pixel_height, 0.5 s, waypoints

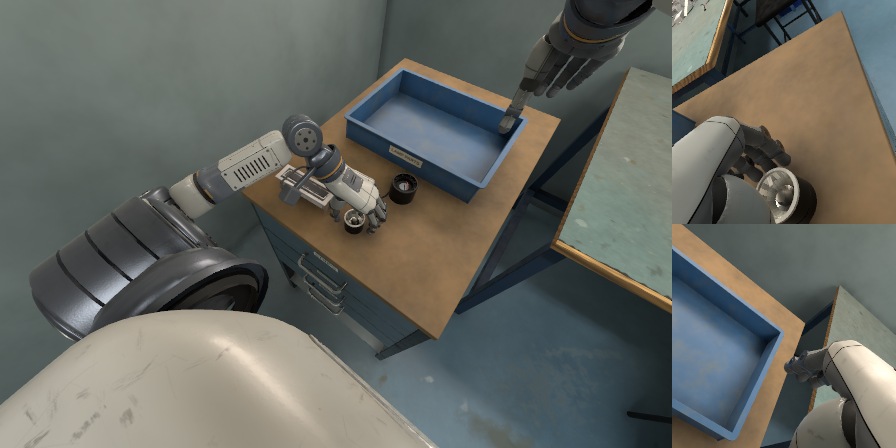R 273 247 351, 0 100 0, 63 0 78, 96, tips 15 -12 123, 21 106 124, 4 106 125, -13 107 122, -28 104 102. L 39 492 294, 0 100 0, -95 0 33, 60, tips 15 -9 124, 21 -84 126, 3 -84 126, -13 -84 121, -28 -87 109. Camera 514, 0 86 51, 100 0 0

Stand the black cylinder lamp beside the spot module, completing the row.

R520103267 L364203072500511500523t500511500i500488500m501488500r500488500l500491497
